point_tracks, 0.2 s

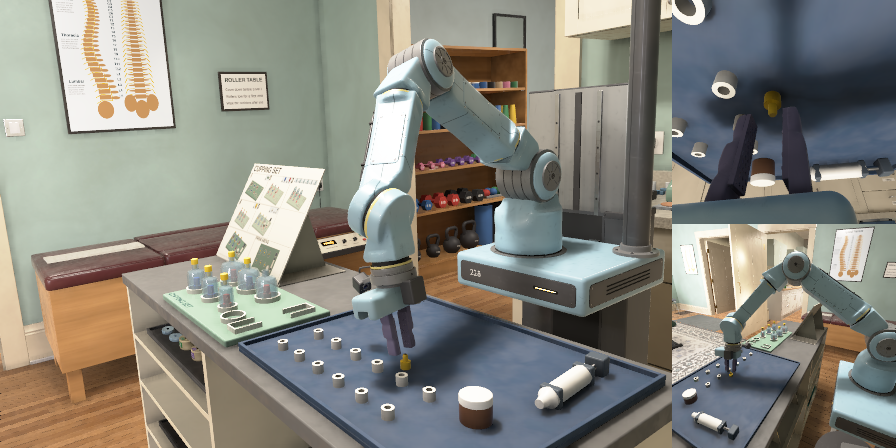R 105 174 808, 19 98 5, 71 -18 69, 24. Base. Camera 373, -6 -98 -18
0: (389.8, 260.8, 0.802)
1: (395.7, 343.9, 0.793)
2: (413.8, 334.4, 0.823)
base: (0.000, 0.000, 0.000)

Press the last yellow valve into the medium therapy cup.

0: (378.8, 268.9, 0.819)
1: (394.4, 350.3, 0.796)
2: (412.4, 340.6, 0.826)
